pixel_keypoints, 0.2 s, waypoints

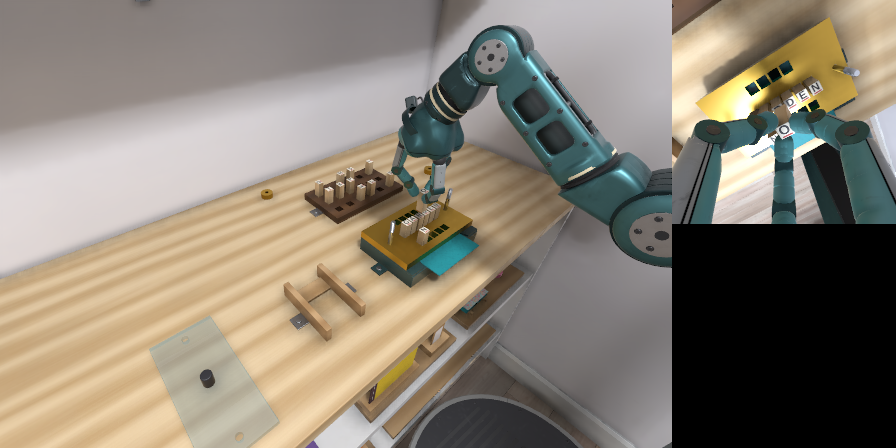R 157 -59 607, 9 70 71, 94 18 -29, 13, tips 0 -15 152, 13 7 152, -13 7 152. Base. Camera 1261, 2 -78 -63

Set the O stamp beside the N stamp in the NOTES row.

R606372458591463460603466465t500506498i494496497m507496497 B500500500
